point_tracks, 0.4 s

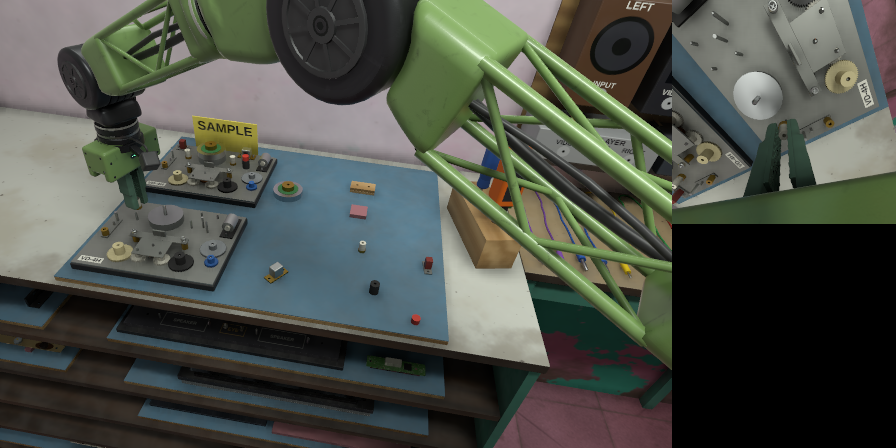R -356 -32 793, -7 78 62, -42 54 -73, 11. Base. Camera 556, 8 -78 -62
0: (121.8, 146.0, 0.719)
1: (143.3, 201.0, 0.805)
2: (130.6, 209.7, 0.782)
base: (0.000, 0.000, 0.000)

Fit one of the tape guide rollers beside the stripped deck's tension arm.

0: (119.3, 149.5, 0.725)
1: (138.3, 204.9, 0.808)
2: (130.2, 210.7, 0.793)
